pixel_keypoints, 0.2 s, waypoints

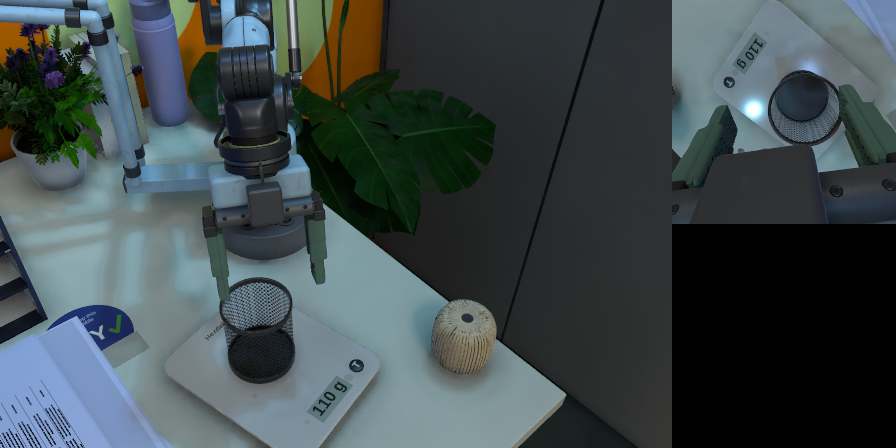R -69 56 672, 7 92 40, -97 15 -19, 90. Camera 1414, 1 -74 -67

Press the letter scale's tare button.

R470445514514593506446613515
